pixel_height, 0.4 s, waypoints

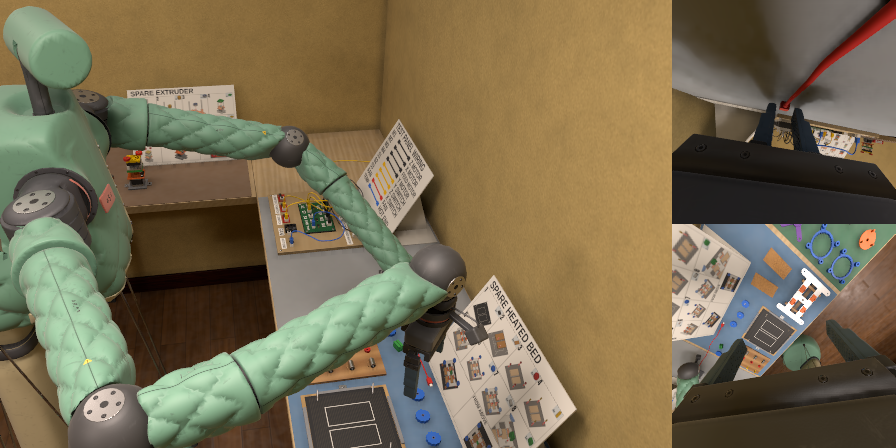R 166 813 757, 0 100 0, -49 0 -87, 110. L 191 1227 1523, -16 57 80, -98 0 -19, 23. Base. Camera 1246, 1 56 83, 100 -2 0

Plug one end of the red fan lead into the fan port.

R423366434500498500500 L390275014499501499500 B500500500
